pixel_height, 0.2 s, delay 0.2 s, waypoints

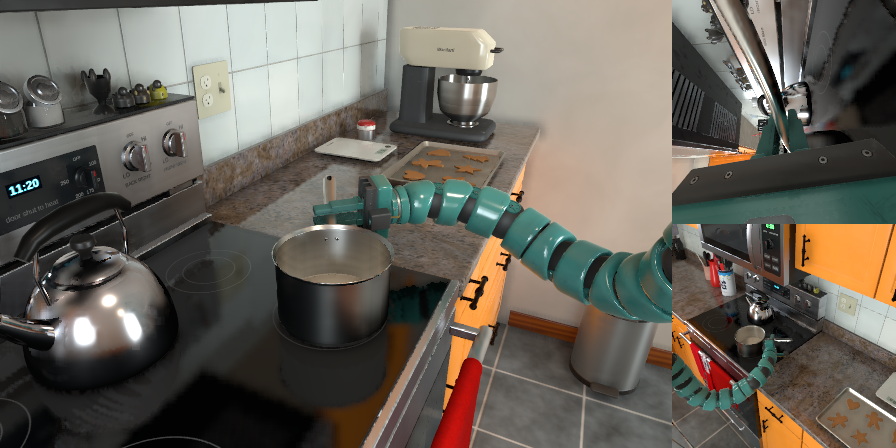R -26 353 768, -97 3 -25, -1 99 16, 12. Camera 459, 0 43 90, 100 0 0

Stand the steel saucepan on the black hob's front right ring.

R320215106501500500540
